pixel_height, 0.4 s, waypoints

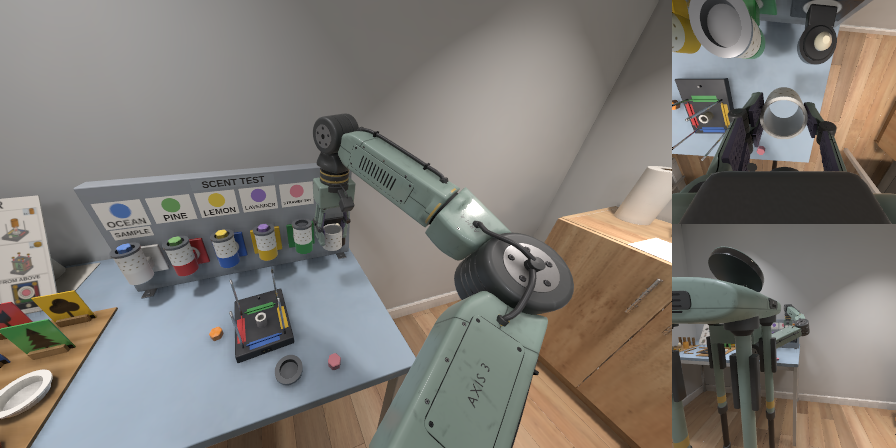R -10 314 489, -4 100 9, 93 1 37, 50. Base. Camera 499, 0 51 86, 100 0 0

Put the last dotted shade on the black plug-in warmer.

R336210208501508500497 B500500500
